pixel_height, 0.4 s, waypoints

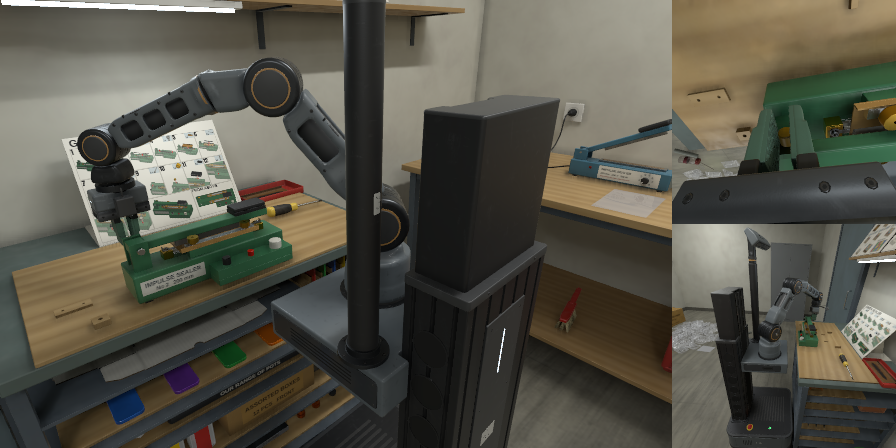R -434 343 769, 1 100 0, 76 0 65, 14. Base. Camera 467, -1 39 92, 100 2 0

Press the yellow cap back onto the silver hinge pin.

R127235124500500500493 B500500500
